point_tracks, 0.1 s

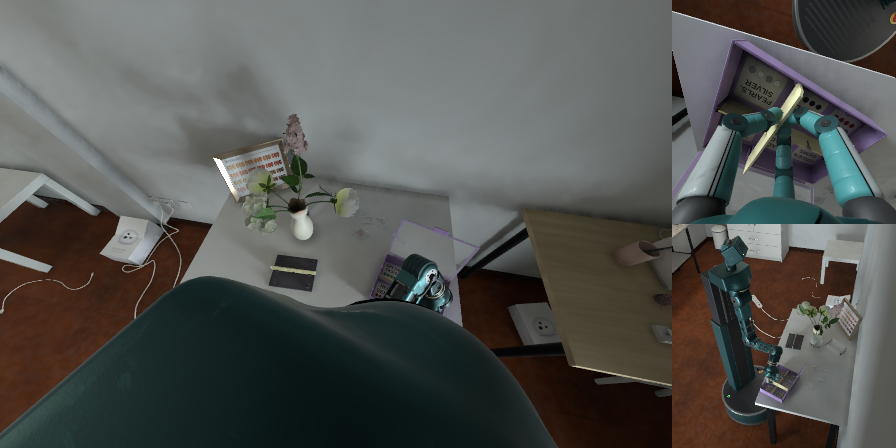R 269 257 726, 1 51 86, -90 -37 23, 0, tips 0 -10 152, 5 3 151, -5 3 151. Base. Head 38 58. Camera 809, 0 -53 -85
0: (431.3, 293.1, 0.623)
1: (421.1, 303.7, 0.723)
2: (415.0, 300.9, 0.728)
3: (0.000, -0.010, 0.152)
4: (0.005, 0.003, 0.151)
5: (-0.005, 0.003, 0.151)
base: (0.000, 0.000, 0.000)
head: (0.665, 1.013)

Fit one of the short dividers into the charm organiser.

0: (429.7, 294.3, 0.633)
1: (424.9, 306.8, 0.730)
2: (409.1, 299.5, 0.742)
3: (0.000, 0.017, 0.133)
4: (-0.025, -0.014, 0.123)
5: (0.025, -0.015, 0.123)
